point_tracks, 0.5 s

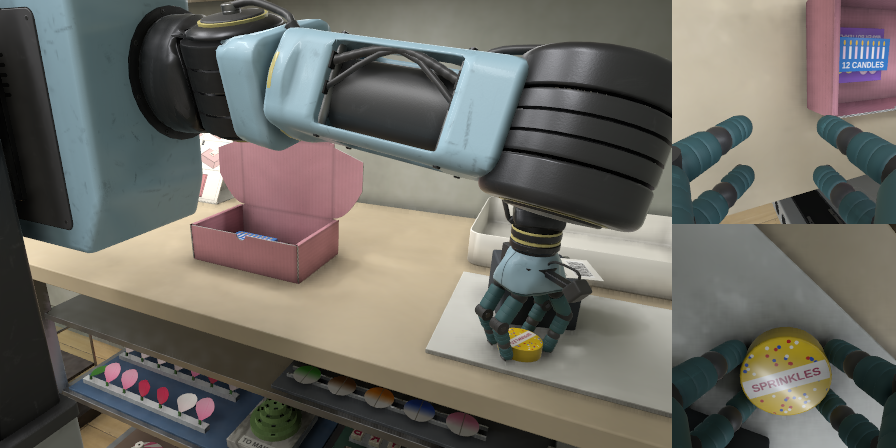R 251 157 623, 0 95 33, -96 9 -27, 47, tips 19 -31 131, 19 33 131, -19 28 131, -19 -25 132. L -375 -113 923, 35 90 27, 82 -16 -55, 39, tips 19 28 131, 19 -27 131, -19 -28 131, -19 28 131. Base. Camera 1223, 1 -95 -33
0: (531.2, 257.0, 0.584)
1: (539.1, 334.0, 0.632)
2: (497.2, 341.7, 0.614)
3: (0.019, -0.031, 0.131)
4: (0.019, 0.033, 0.131)
5: (-0.019, 0.028, 0.131)
6: (-0.019, -0.025, 0.132)
10: (121.5, 110.4, 0.891)
11: (158.9, 163.9, 0.907)
12: (141.3, 170.6, 0.939)
13: (0.019, 0.028, 0.131)
14: (0.019, -0.027, 0.131)
15: (-0.019, -0.028, 0.131)
16: (-0.019, 0.028, 0.131)
base: (0.000, 0.000, 0.000)

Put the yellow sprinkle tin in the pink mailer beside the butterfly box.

0: (533.1, 247.3, 0.579)
1: (535.4, 326.6, 0.625)
2: (504.7, 332.1, 0.612)
3: (0.019, -0.023, 0.129)
4: (0.019, 0.022, 0.129)
5: (-0.019, 0.017, 0.129)
6: (-0.019, -0.014, 0.128)
10: (121.7, 110.4, 0.891)
11: (159.1, 163.9, 0.907)
12: (141.5, 170.6, 0.939)
14: (0.019, -0.028, 0.131)
